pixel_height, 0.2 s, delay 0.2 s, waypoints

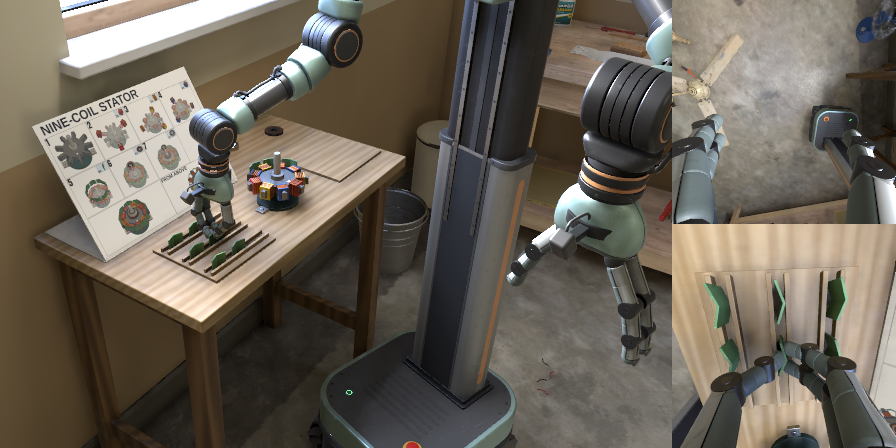R -228 792 1179, -6 100 4, -83 -7 55, 0, tips 0 -7 145, 12 8 146, -12 6 147. L 272 460 556, 0 100 0, -65 0 76, 126, tips 0 75 145, 12 -74 147, -12 -74 147. Base. Camera 835, 2 54 84, 100 -4 0

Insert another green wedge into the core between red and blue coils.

R216209082500490500501t500513493i500489495m500489494 L573308375500500500500 B500500500
